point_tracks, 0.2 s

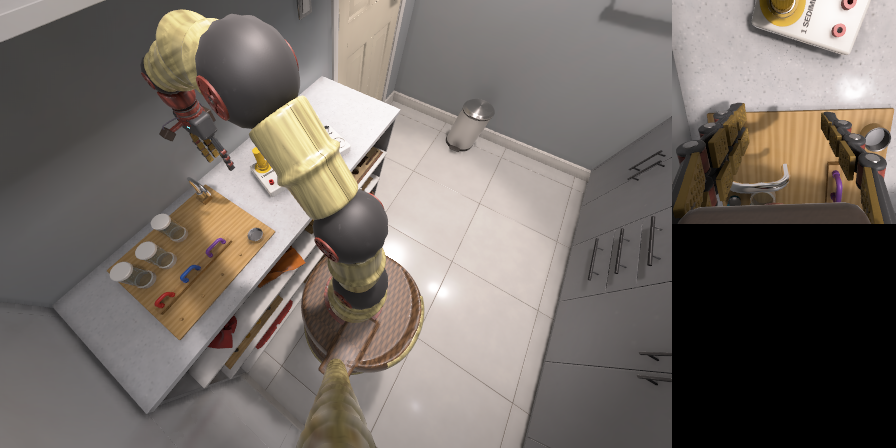R -379 -211 766, 1 45 89, 84 49 -25, 74. Base. Camera 795, 0 -45 -89
0: (200.5, 129.3, 0.659)
1: (209.6, 152.9, 0.778)
2: (229.9, 164.9, 0.755)
base: (0.000, 0.000, 0.000)

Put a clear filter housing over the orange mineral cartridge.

0: (185.2, 137.2, 0.643)
1: (194.9, 161.7, 0.759)
2: (218.6, 170.9, 0.742)
